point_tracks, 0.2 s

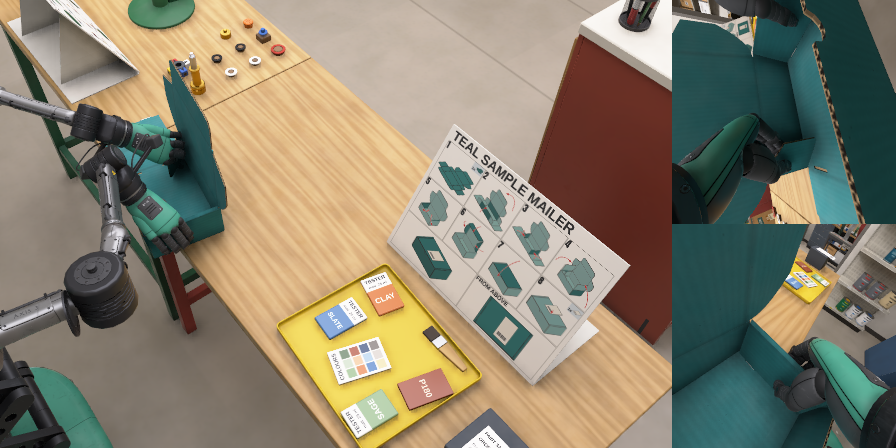R -333 20 1494, 10 44 89, 74 56 -37, 14, tips 18 38 121, 21 70 125, 4 65 124, -12 65 122, -27 67 109. L -367 -158 1609, 28 -3 96, -88 -40 25, 0, tips 9 -36 124, 19 -50 125, 5 -48 124, -12 -45 121, -26 -48 109. Base. Camera 2048, 0 -61 -79
0: (158.4, 205.9, 1.387)
1: (171.6, 227.7, 1.501)
2: (182.4, 236.9, 1.488)
3: (0.018, 0.038, 0.121)
4: (0.021, 0.070, 0.125)
5: (0.004, 0.065, 0.124)
6: (-0.012, 0.065, 0.122)
7: (-0.027, 0.067, 0.109)
10: (144.8, 150.0, 1.494)
11: (169.7, 151.7, 1.612)
12: (177.0, 155.0, 1.607)
13: (0.009, -0.036, 0.124)
14: (0.019, -0.050, 0.125)
15: (0.005, -0.048, 0.124)
16: (-0.012, -0.045, 0.121)
17: (-0.026, -0.048, 0.109)
base: (0.000, 0.000, 0.000)

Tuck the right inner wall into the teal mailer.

0: (161.9, 210.9, 1.389)
1: (174.3, 232.9, 1.501)
2: (180.6, 238.5, 1.495)
3: (0.017, 0.056, 0.114)
4: (0.020, 0.053, 0.120)
5: (0.004, 0.059, 0.123)
6: (-0.012, 0.063, 0.122)
7: (-0.027, 0.065, 0.109)
10: (146.6, 153.5, 1.497)
11: (170.8, 156.1, 1.615)
12: (178.1, 159.4, 1.610)
13: (0.019, -0.068, 0.110)
14: (0.019, -0.034, 0.117)
15: (0.005, -0.044, 0.122)
16: (-0.012, -0.043, 0.119)
17: (-0.027, -0.049, 0.109)
